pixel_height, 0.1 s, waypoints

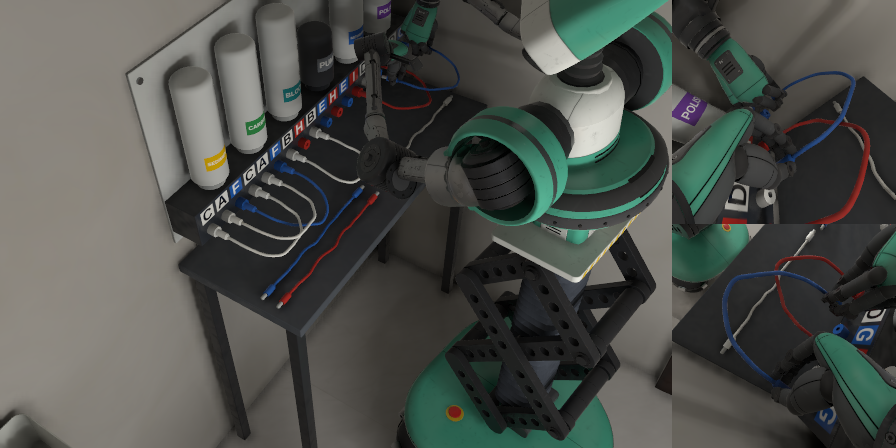R 202 1091 1644, 20 87 46, -54 49 -69, 6, tips 14 34 125, 25 54 126, 7 56 125, -10 42 56, -22 41 51. L 112 1091 1514, 0 98 21, -48 18 -86, 6, tips 14 -36 125, 24 -56 126, 6 -59 126, -10 -43 56, -22 -42 51. Base. Camera 1241, -2 73 68, 100 3 0

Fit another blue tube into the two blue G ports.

R423047142501491498494t503525490i497489495m499490495r501499500l501499501 L395075142503509500494t503477491i498511496m500511495r500500500l500500500 B500500500
